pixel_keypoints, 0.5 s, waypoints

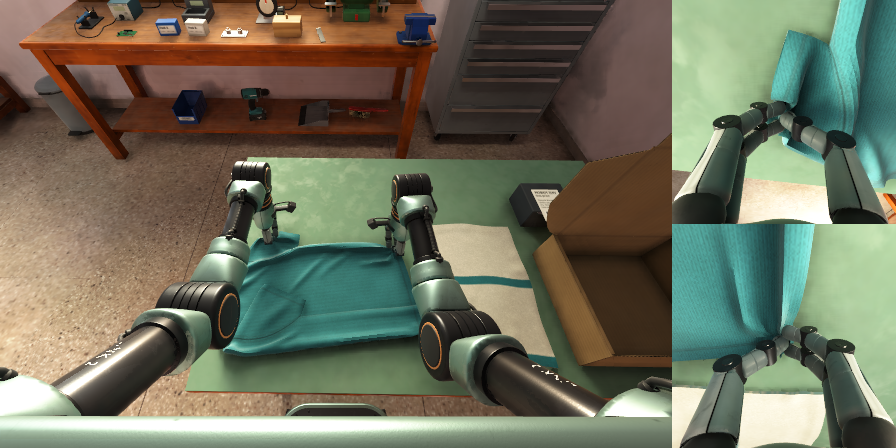R 160 63 832, 0 58 82, -11 -81 57, 0, tips 0 -4 141, 12 6 144, -12 7 144. L -184 34 851, 0 58 81, 12 81 -58, 0, tips 0 4 141, 12 -6 145, -12 -6 145. Base. Head 0 54. Camera 729, 0 -58 -81

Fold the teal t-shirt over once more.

R566494487558535492557526492t500520487i500482491m500481490 L421473468433516476433507475t500480488i500519490m500519490 B500500500
